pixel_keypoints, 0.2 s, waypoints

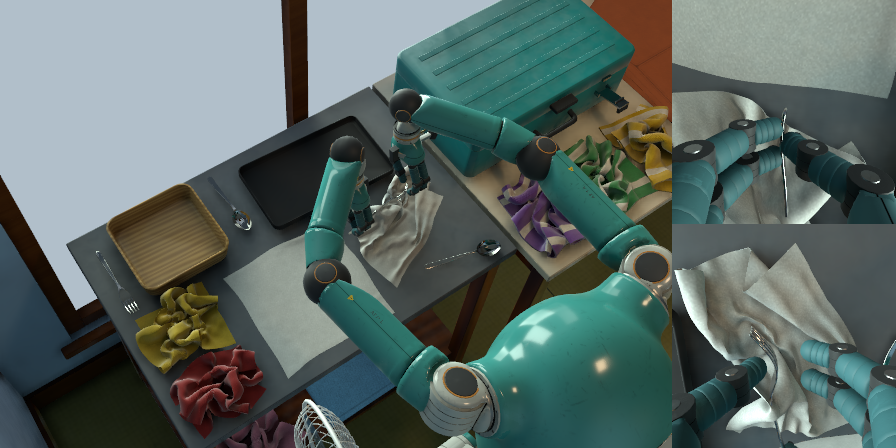R 169 -96 1934, 9 66 75, 58 58 -57, 24, tips 0 -21 145, 12 20 147, -12 20 147. L 47 3 1922, 10 65 76, -61 -56 56, 0, tips 0 6 145, 12 -8 146, -12 -7 146. Base. Camera 2466, 2 -52 -85

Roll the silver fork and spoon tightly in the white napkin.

R563392508559440507569454509t500501500i500498500m500499500 L515448500516496501523505499t500473482i500525486m500525485 B501501500
